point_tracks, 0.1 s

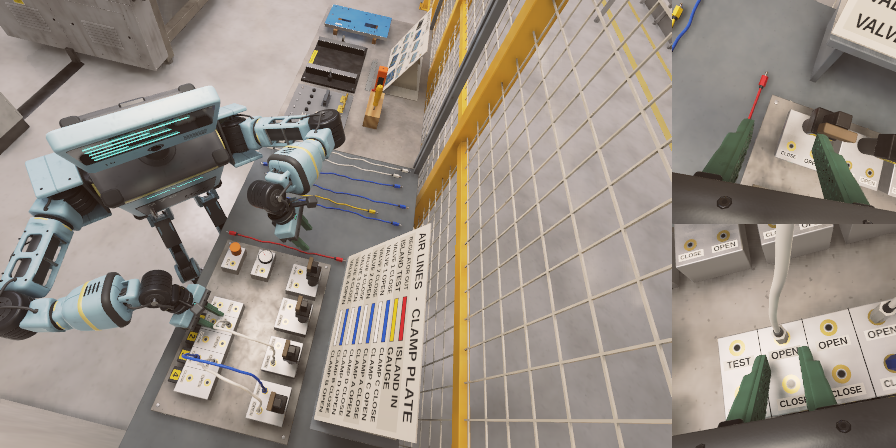R -346 277 934, 45 57 69, -22 82 -53, 28. L -87 38 942, 39 51 77, -9 85 -52, 57. Base. Camera 1062, 11 -51 -85
0: (183.0, 302.3, 0.852)
1: (218.6, 311.0, 0.947)
2: (211.8, 327.2, 0.922)
10: (284.2, 214.0, 0.850)
11: (303.3, 247.7, 0.922)
12: (306.8, 224.8, 0.962)
base: (0.000, 0.000, 0.000)

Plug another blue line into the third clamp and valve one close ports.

0: (167.8, 296.2, 0.833)
1: (205.8, 304.4, 0.932)
2: (197.2, 323.4, 0.902)
10: (284.1, 214.0, 0.850)
11: (303.2, 247.6, 0.922)
12: (306.7, 224.7, 0.962)
